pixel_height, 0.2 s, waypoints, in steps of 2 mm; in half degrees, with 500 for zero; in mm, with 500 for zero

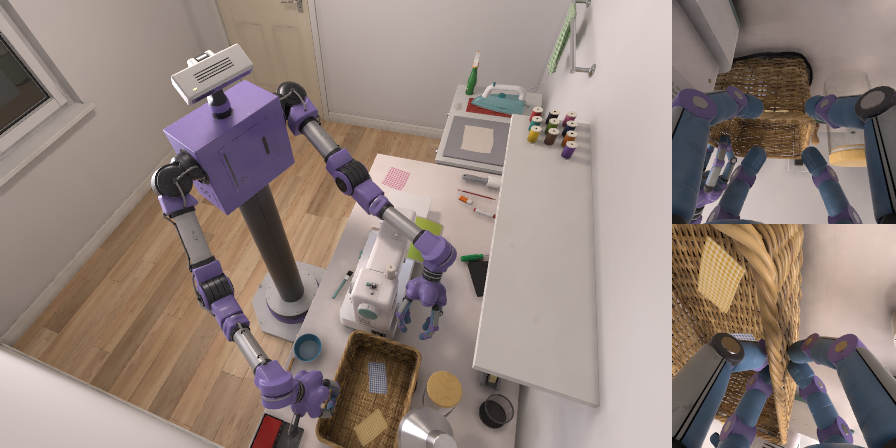R -133 1255 279, 43 89 12, -40 7 91, 8, tips 0 -13 177, 15 5 176, 4 15 175, -11 -2 177. L 151 1182 468, -27 79 -55, 87 45 22, 64, tips 0 42 179, 42 0 179, 0 -42 179, -42 0 179. Camera 2109, -7 79 61, 100 9 0

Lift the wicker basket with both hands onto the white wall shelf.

R332394428499500498492t501521486i475481482m489479486r529510478 L414326464500500500499t500499500i500500500m500500500r500500500
